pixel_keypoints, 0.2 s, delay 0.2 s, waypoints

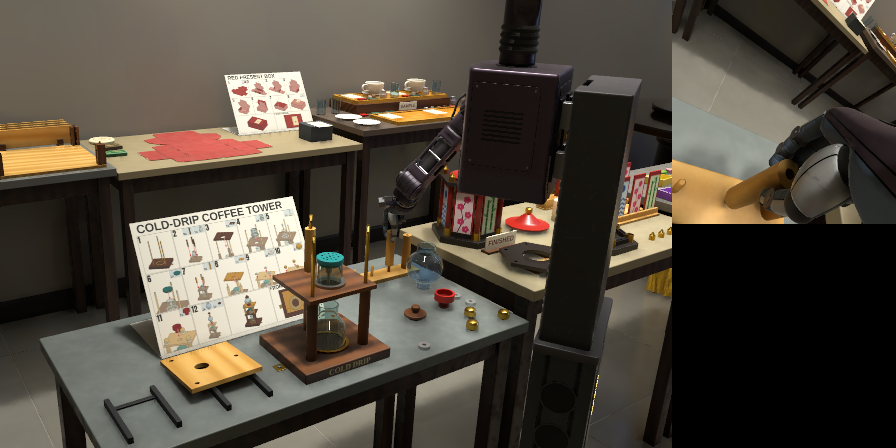R 152 33 1919, -3 94 33, -25 -33 91, 17, tips 13 23 104, 20 53 105, 5 53 105, -8 33 52, -18 32 46. Base. Camera 777, 3 -94 -33

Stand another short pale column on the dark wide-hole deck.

R555407445556474450549471441t501509498i500496499m501494498r500500500l500500500 B500500500
